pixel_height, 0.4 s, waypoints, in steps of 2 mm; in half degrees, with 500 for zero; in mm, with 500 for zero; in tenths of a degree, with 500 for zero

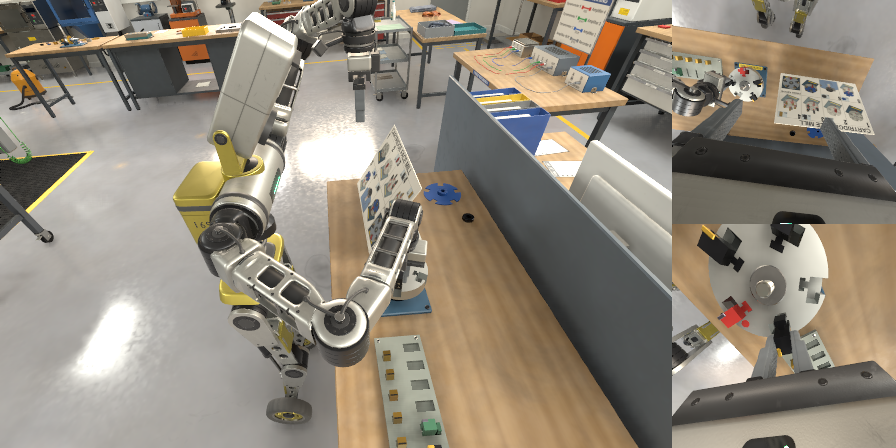R 115 650 502, 0 100 0, 97 0 -26, 20. L 36 295 736, 0 100 0, 4 0 100, 110. Base. Camera 1688, -5 67 74, 100 7 0

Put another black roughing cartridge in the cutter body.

R398277517500500500480 L359105696 B500500500
